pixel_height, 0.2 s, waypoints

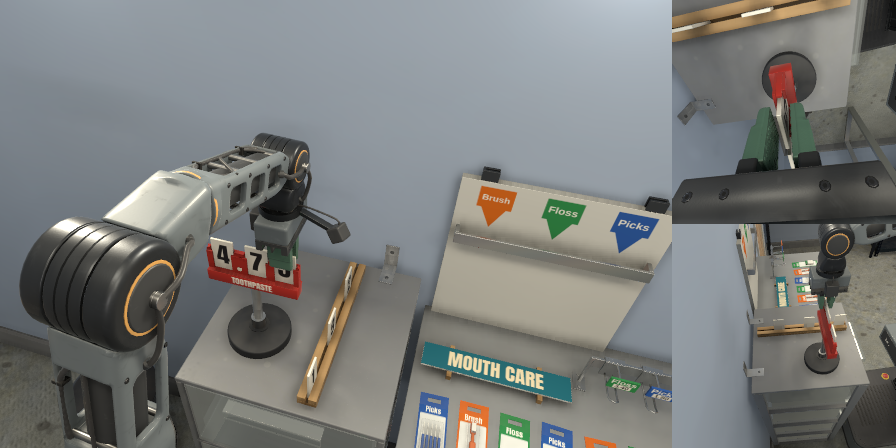R -68 582 605, 0 100 0, -28 0 -96, 16. Camera 805, 2 64 77, 100 -3 0

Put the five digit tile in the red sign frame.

R283252232
